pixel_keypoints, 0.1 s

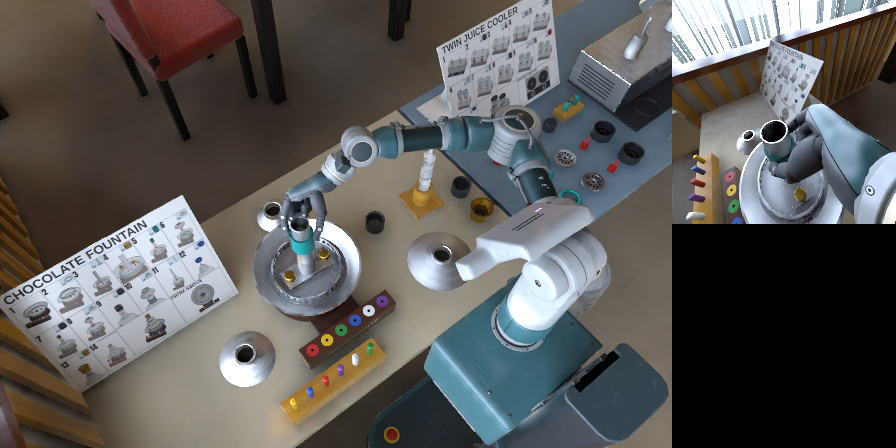R -75 19 1131, -9 96 26, -99 -12 11, 30, tips 15 15 125, 15 74 125, 6 45 63, -10 43 56, -22 42 50. Base. Camera 1222, -3 -51 -86

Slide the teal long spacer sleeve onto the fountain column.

R470444529474526529458522527t502518498i502483497m500500501r500499500l500500500 B500500500
